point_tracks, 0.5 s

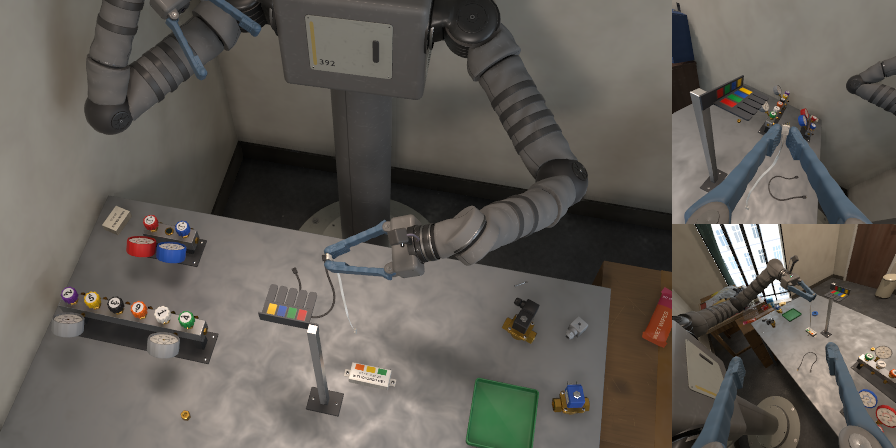R -202 -325 1506, 66 74 12, -68 66 -32, 124. L -4 62 1429, -91 17 38, -2 -93 37, 8. Camera 1617, -5 -52 -85
0: (183.4, 0.1, 1.492)
1: (254.5, 27.4, 1.530)
2: (198.9, 72.5, 1.483)
10: (395.7, 247.3, 1.383)
11: (332.4, 250.7, 1.434)
12: (332.7, 265.6, 1.424)

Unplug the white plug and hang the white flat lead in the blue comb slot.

0: (183.3, 0.1, 1.492)
1: (254.4, 27.4, 1.530)
2: (198.9, 72.5, 1.483)
10: (363.9, 266.4, 1.376)
11: (299.7, 257.6, 1.419)
12: (297.2, 267.9, 1.410)
